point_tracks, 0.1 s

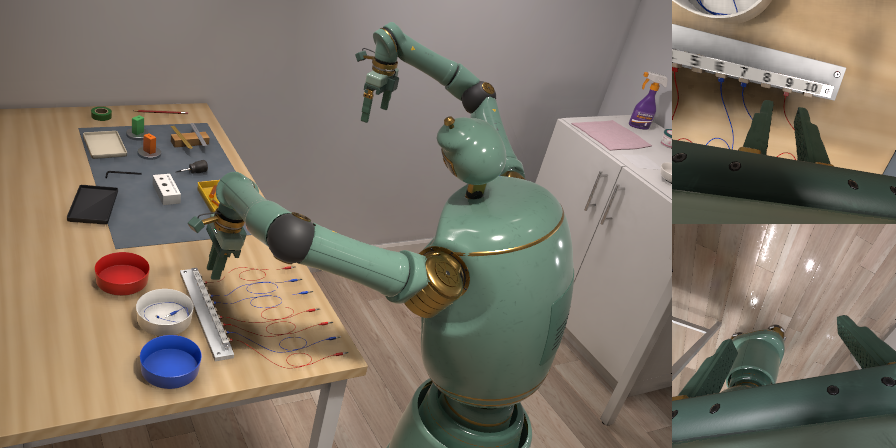R 109 -315 2113, -16 83 54, 49 -41 77, 110. L -279 105 1731, -32 83 45, -39 -55 74, 25. Camera 1912, 16 -83 -54
0: (382.3, 70.1, 2.049)
1: (363.3, 117.2, 2.063)
2: (384.4, 103.7, 2.163)
10: (226.4, 225.3, 1.676)
11: (210.6, 263.0, 1.747)
12: (215.9, 274.7, 1.714)

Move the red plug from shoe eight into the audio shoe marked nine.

0: (382.4, 70.1, 2.049)
1: (363.4, 117.2, 2.063)
2: (384.4, 103.7, 2.163)
10: (236.1, 206.2, 1.658)
11: (217.3, 240.2, 1.744)
12: (227.9, 261.8, 1.681)
